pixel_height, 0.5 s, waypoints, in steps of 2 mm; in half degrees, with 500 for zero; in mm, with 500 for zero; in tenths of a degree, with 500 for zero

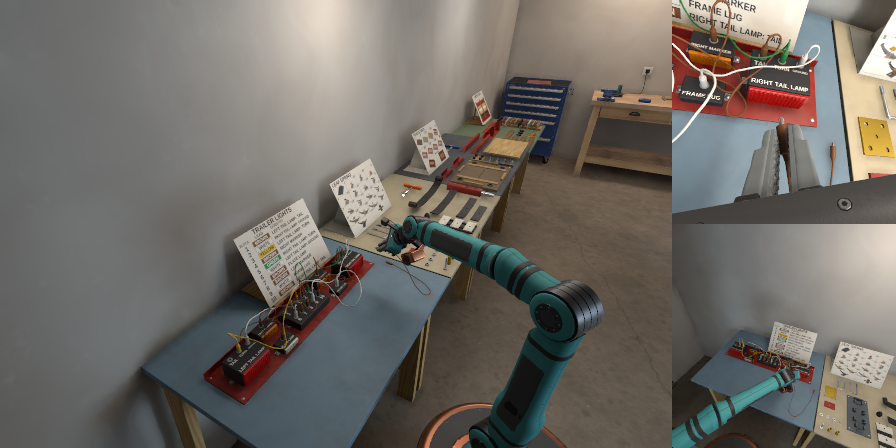R 165 843 1294, -48 70 53, 31 -43 85, 10. Base. Camera 1859, -1 49 87, 100 1 0

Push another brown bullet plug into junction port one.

R373242562546480451490 B500500500
